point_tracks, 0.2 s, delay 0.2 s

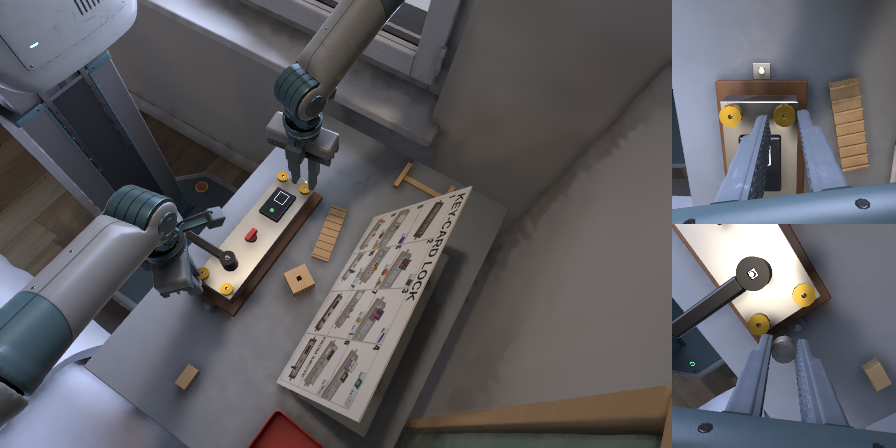R -267 107 767, -5 45 89, 29 86 -42, 24. L -69 -96 893, -5 45 89, 92 38 -14, 28. Base. Camera 852, 5 -45 -89
0: (173.1, 256.0, 0.660)
1: (190.9, 269.6, 0.776)
2: (194.2, 291.1, 0.758)
10: (302.4, 144.9, 0.786)
11: (313.6, 183.2, 0.889)
12: (293.4, 175.2, 0.896)
base: (0.000, 0.000, 0.000)

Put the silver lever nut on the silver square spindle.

0: (209.4, 222.8, 0.680)
1: (216.7, 246.2, 0.790)
2: (229.6, 256.4, 0.782)
10: (302.7, 144.5, 0.786)
11: (313.8, 182.9, 0.890)
12: (293.7, 174.9, 0.896)
